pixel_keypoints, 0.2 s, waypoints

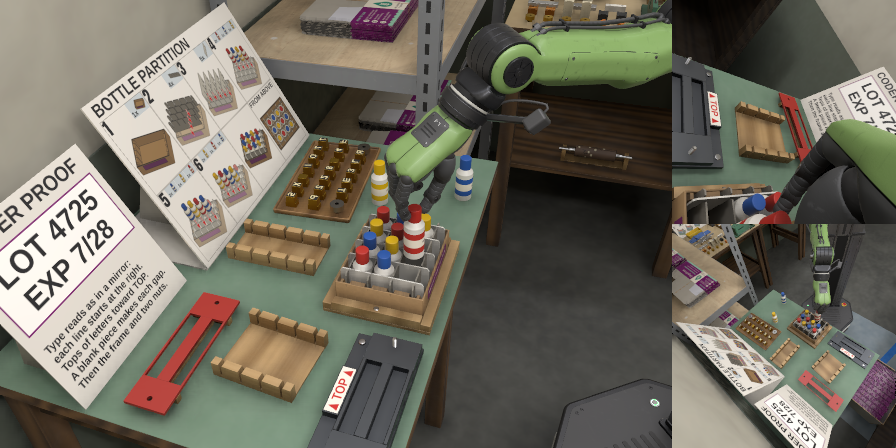R 104 -20 875, -5 68 73, -88 32 -36, 7, tips 16 31 124, 16 59 126, 7 45 63, -10 43 56. Base. Camera 688, -5 -78 -62

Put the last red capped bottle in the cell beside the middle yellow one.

R591381507583481505570487508t501511497i502489496m500500500r500499500 B500500500
